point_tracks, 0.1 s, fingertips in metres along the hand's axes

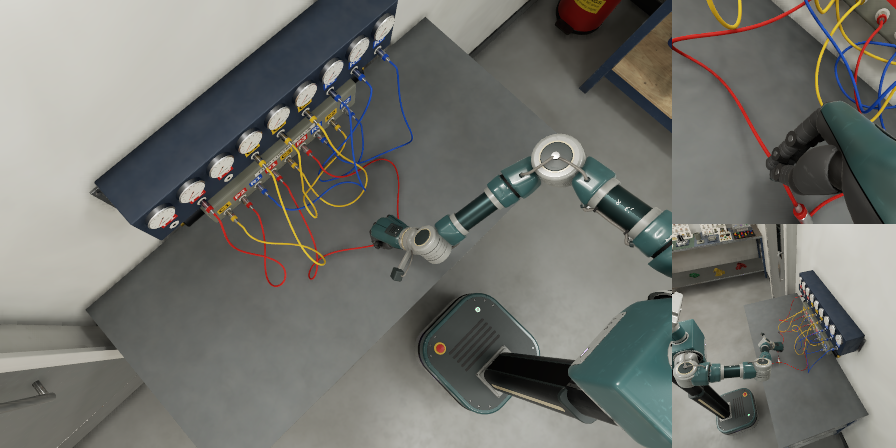R 119 53 1280, -6 30 95, -77 -62 14, 0, tips 14 40 126, 24 45 124, 6 49 126, -11 43 56, -22 42 51. Base. Camera 1322, 0 -22 -97
0: (385.6, 229.9, 1.166)
1: (381.3, 244.6, 1.279)
2: (375.6, 240.1, 1.282)
3 thumb: (0.014, 0.040, 0.126)
4 index: (0.024, 0.045, 0.124)
5 middle: (0.006, 0.049, 0.126)
6 ring: (-0.011, 0.043, 0.056)
7 little: (-0.022, 0.042, 0.051)
base: (0.000, 0.000, 0.000)

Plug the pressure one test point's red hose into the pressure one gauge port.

0: (383.2, 247.4, 1.166)
1: (379.1, 260.7, 1.279)
2: (373.3, 256.1, 1.282)
3 thumb: (0.016, 0.057, 0.119)
4 index: (0.021, 0.041, 0.122)
5 middle: (0.006, 0.042, 0.122)
6 ring: (-0.011, 0.043, 0.055)
7 little: (-0.021, 0.041, 0.051)
